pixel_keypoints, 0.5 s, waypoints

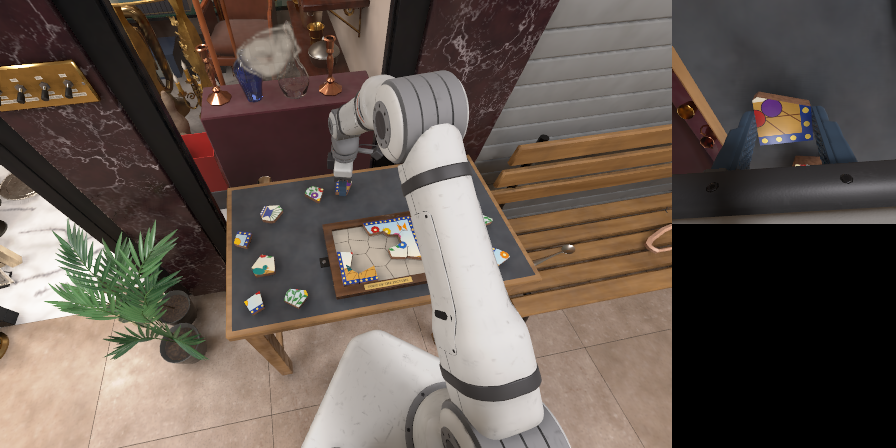R 22 -117 920, 0 54 84, -9 84 -54, 48. Base. Head 26 57. Camera 739, 0 -55 -84

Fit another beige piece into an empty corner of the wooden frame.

R520398431515433437521457441 B500500500 E499500
